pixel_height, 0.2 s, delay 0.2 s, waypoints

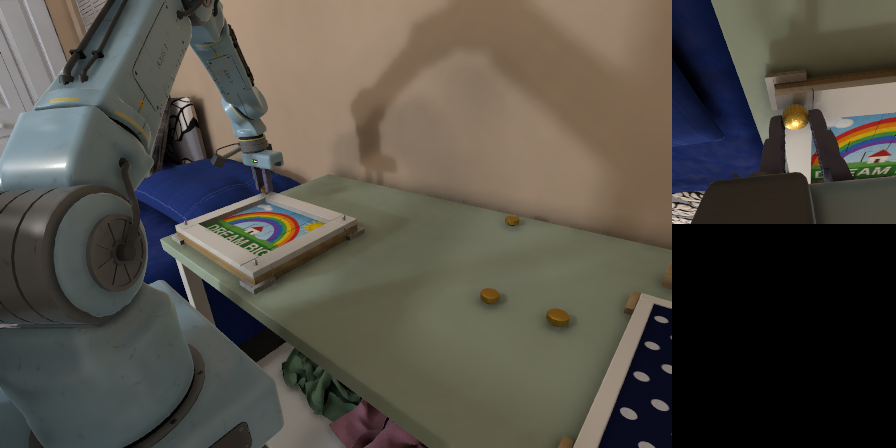R -214 285 874, 0 100 0, 77 0 -64, 23. Base. Camera 341, -4 42 91, 100 10 0

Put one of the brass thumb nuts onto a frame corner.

R263183058500601500495 B499500500
